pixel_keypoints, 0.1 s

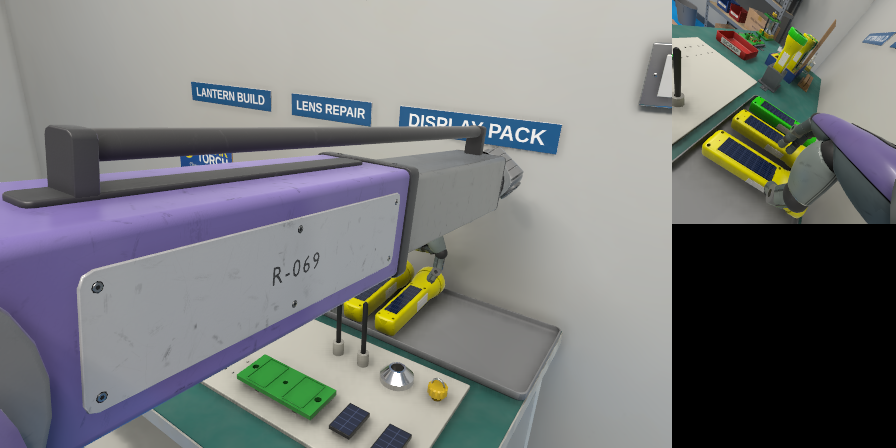R 146 85 880, -6 94 32, -80 -24 55, 50, tips 15 15 122, 24 80 123, 6 80 123, -9 32 79, -18 32 70. Base. Camera 490, 2 -93 -37

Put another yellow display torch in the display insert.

R584481504596583502559564506t500499500i500500500m500500500r500500500l500500500
